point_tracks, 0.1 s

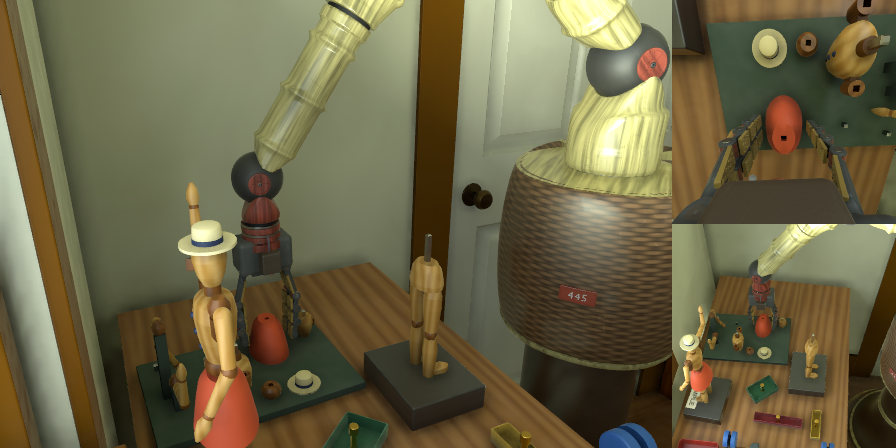R -121 185 977, 1 93 36, -90 17 -41, 72. Base. Camera 577, -1 -93 -36
0: (262.2, 266.3, 0.934)
1: (290.4, 321.7, 0.995)
2: (241.3, 334.5, 0.958)
base: (0.000, 0.000, 0.000)

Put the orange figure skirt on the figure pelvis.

0: (262.5, 266.1, 0.934)
1: (285.0, 323.0, 0.991)
2: (247.3, 332.8, 0.962)
